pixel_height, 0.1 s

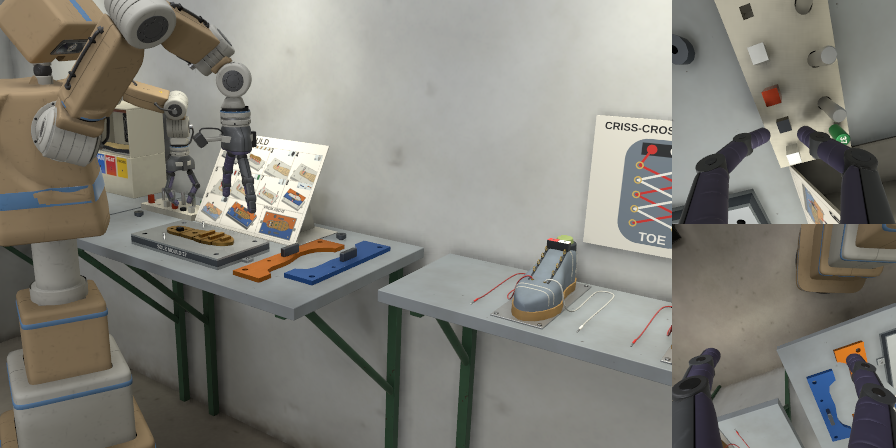R -197 338 1362, 0 100 0, -47 0 88, 126, tips 0 -74 146, 0 74 147. L -486 539 2140, 0 100 1, 80 0 61, 27, tips 0 22 146, 0 -22 146. Base. Camera 593, 0 28 96, 100 0 0

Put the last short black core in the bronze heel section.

R237197255 L182202045500501500500t500500500i500499500 B500500500
